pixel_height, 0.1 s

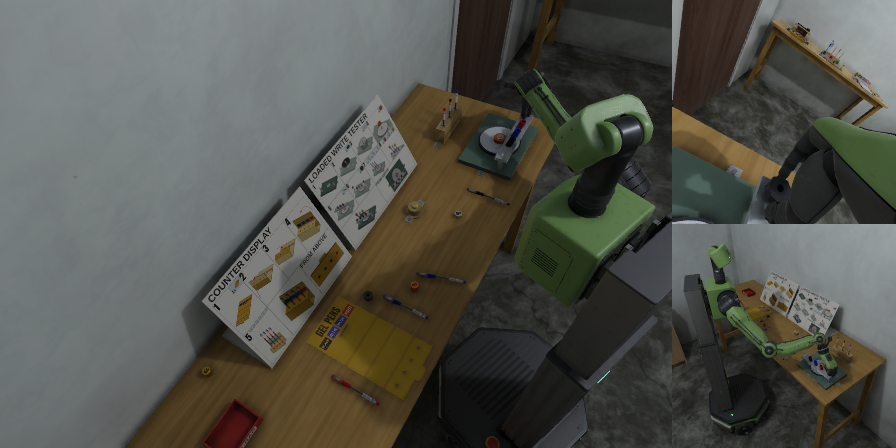R 539 1197 1319, 0 100 0, 64 0 77, 19, tips 15 22 125, 16 67 126, 7 45 69, -10 41 61. Base. Camera 1294, -9 80 59, 99 11 0

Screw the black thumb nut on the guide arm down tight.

R527110097500500500495t485505500i514495500m500500500r500500500 B500500500
